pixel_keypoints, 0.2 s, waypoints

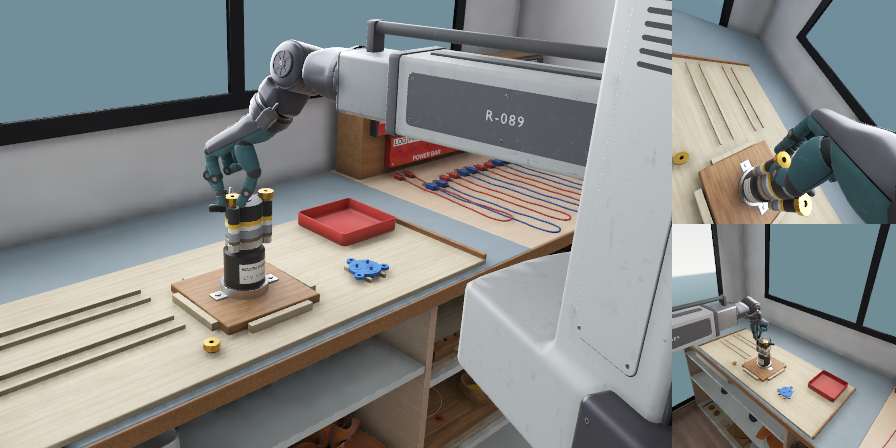R -158 -41 1062, -1 92 39, -94 -14 31, 15, tips 16 32 121, 23 61 122, 6 64 122, -8 28 65, -17 31 57. Base. Camera 572, 3 -92 -38

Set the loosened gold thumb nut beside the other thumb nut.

R394344502404458509391459495t498513495i499495499m500492497r500500499l500500500 B500500500
